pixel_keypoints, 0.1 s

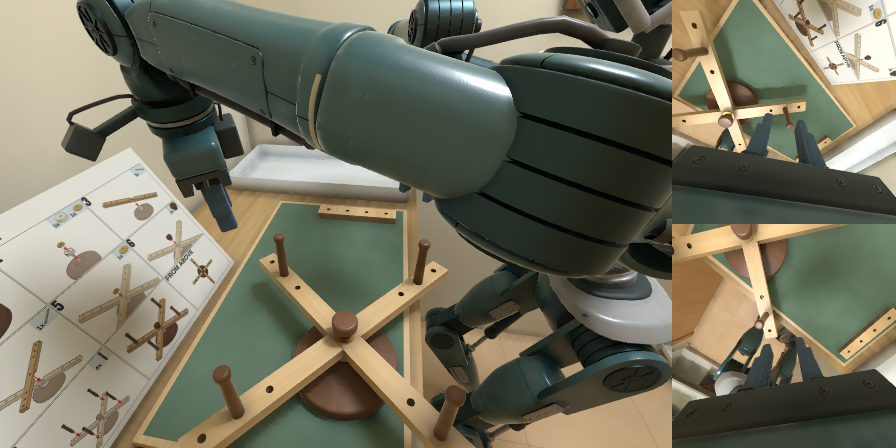R 124 -55 479, 1 83 56, -68 -41 61, 32. L -141 -17 395, 6 69 72, -39 -65 65, 32. Base. Camera 474, -2 -82 -57

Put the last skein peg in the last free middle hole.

R584289527587420525560405523 L349348500 B500500500
